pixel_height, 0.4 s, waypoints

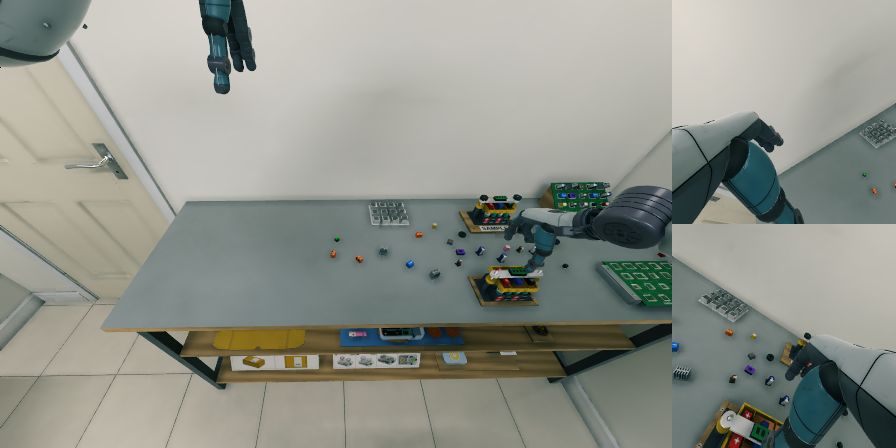R 493 499 417, 0 100 0, 2 0 100, 61, tips 22 1 153, 22 109 154, 9 55 92. L -168 95 466, 0 100 0, 2 0 -100, 119, tips 21 14 152, 30 -130 154, 6 -130 154. Base. Camera 648, 0 70 72, 100 0 0

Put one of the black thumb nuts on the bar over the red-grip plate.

R494225141500502501476t500518500i500482500m500500500 L234068553500500499500 B500500500
